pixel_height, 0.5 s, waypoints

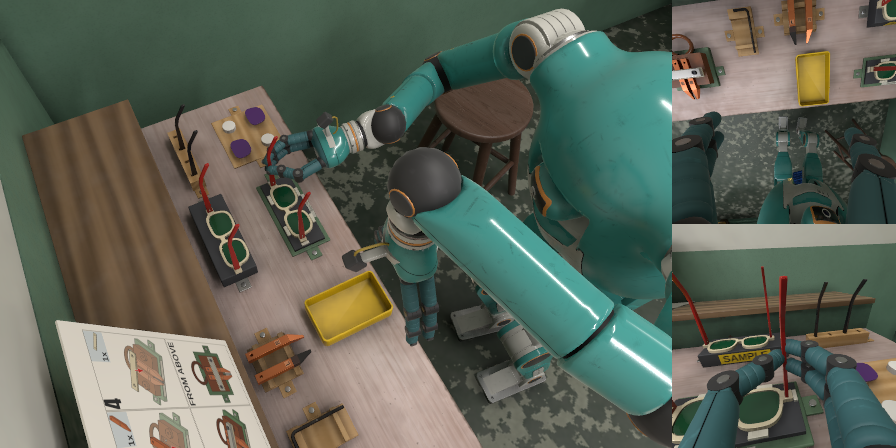R -115 857 644, -93 12 -34, -34 1 94, 0, tips 0 -7 144, 12 7 146, -12 7 147. L 90 691 322, 0 100 0, -31 0 95, 126, tips 0 75 145, 12 -74 147, -12 -74 147. Base. Camera 934, 0 86 52, 100 0 0

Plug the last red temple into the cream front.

R272165079500500500500t500536473i500471482m500468480 L399283243 B500500500
